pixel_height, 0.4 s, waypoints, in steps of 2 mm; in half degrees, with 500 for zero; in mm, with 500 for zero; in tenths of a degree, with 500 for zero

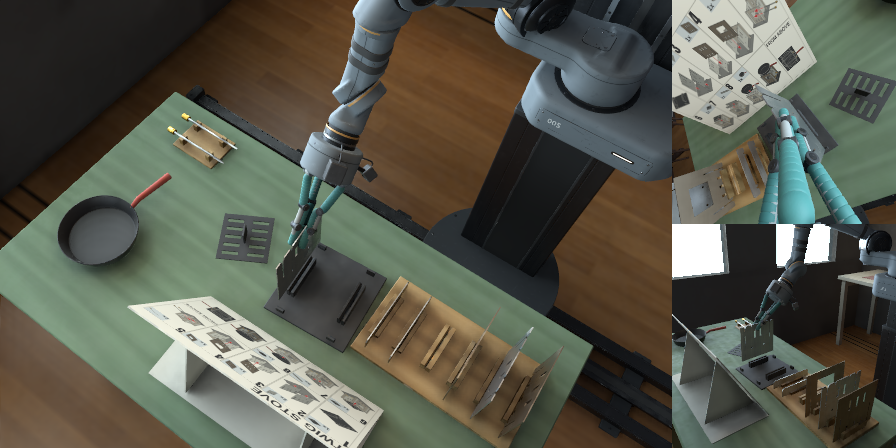R -39 1022 539, -35 72 -60, -86 -1 50, 7. Base. Camera 1960, 3 87 49, 100 -3 0

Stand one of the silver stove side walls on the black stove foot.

R298245459500499499493
